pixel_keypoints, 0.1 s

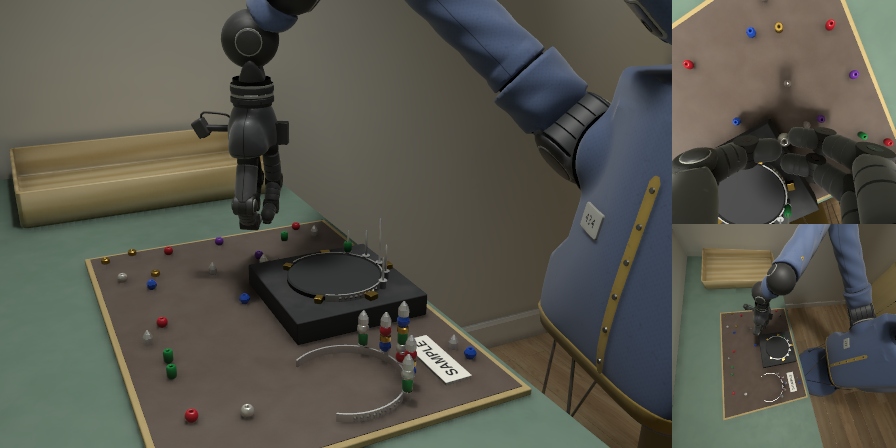R -117 -2 1037, -1 93 37, 13 -36 92, 2, tips 0 -14 158, 15 14 160, -15 8 159. Base. Camera 1262, 0 -93 -37

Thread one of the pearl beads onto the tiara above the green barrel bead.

R450368495452491497454484493t500502498i500495498m500500500 B500500500
